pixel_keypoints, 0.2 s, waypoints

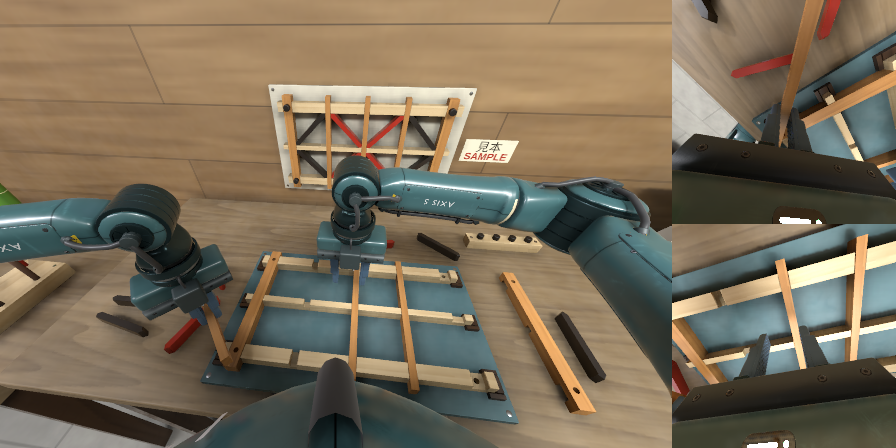R 26 104 443, 0 76 65, 99 8 -8, 41. L -219 153 386, 0 77 64, 79 -38 47, 11. Base. Head 0 40. Camera 442, 0 -77 -64

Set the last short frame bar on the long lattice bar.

R550514490526578491557583491 L368559515401622502388630522 B500500500 E499500
